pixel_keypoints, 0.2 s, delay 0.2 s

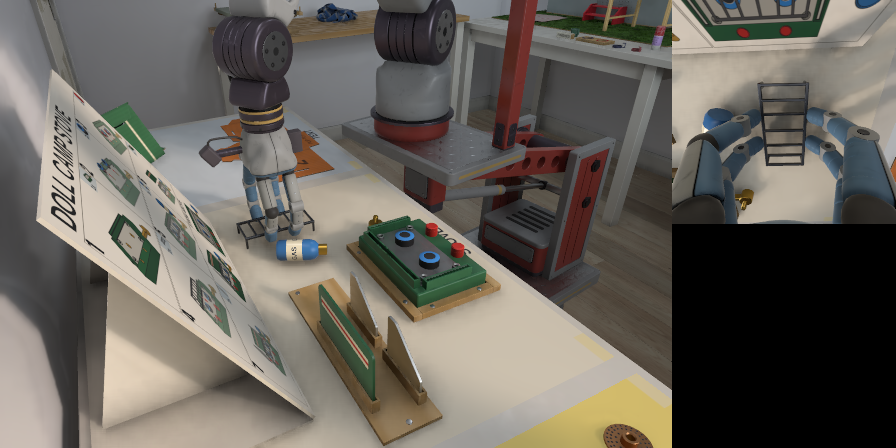R -94 -7 741, 4 86 52, -43 -45 78, 49, tips 18 -32 146, 18 33 147, -18 33 147, -18 -33 147. Base. Camera 393, -4 -86 -51

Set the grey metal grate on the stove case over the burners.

R429380498444502507432479490t500507498i500489498m500489497r500511497
